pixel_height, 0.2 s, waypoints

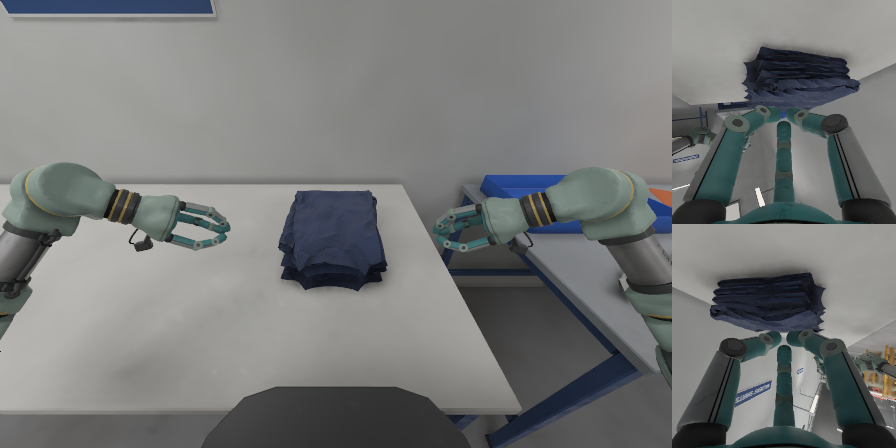R 239 312 397, -68 62 39, -64 -23 -74, 8, tips 0 -12 147, 11 6 147, -10 6 147. L -260 309 400, 68 62 38, -63 24 74, 8, tips 0 12 147, 10 -6 147, -10 -6 147. Base. Head 0 36. Camera 496, 0 59 81, 100 0 0

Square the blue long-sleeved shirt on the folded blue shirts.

R440232184500500500499t500500500i500500500m500500500 L221230187499500500500t500500500i500500500m500500500 B500500500 E500500
